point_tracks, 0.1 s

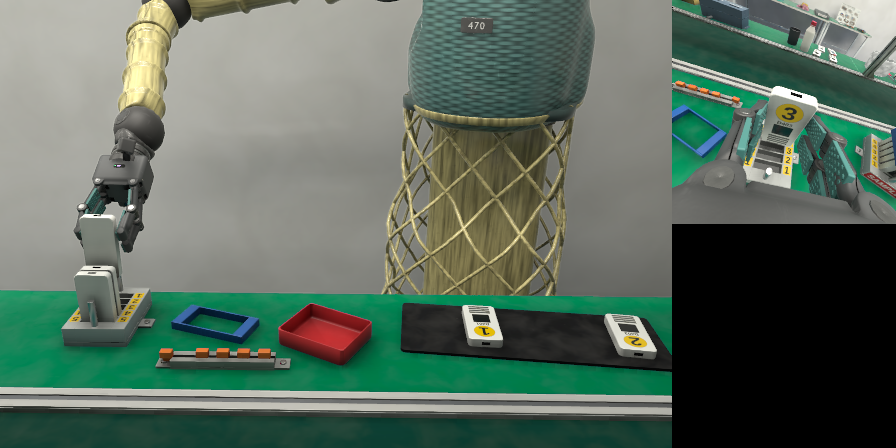R -356 15 932, -2 79 -62, -100 -2 1, 50. Base. Camera 1257, 0 -93 -37
0: (123.5, 175.7, 1.006)
1: (127.4, 233.4, 0.931)
2: (82.2, 232.5, 0.932)
base: (0.000, 0.000, 0.000)

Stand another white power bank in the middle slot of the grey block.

0: (124.0, 189.0, 1.009)
1: (125.5, 247.4, 0.935)
2: (86.6, 246.8, 0.935)
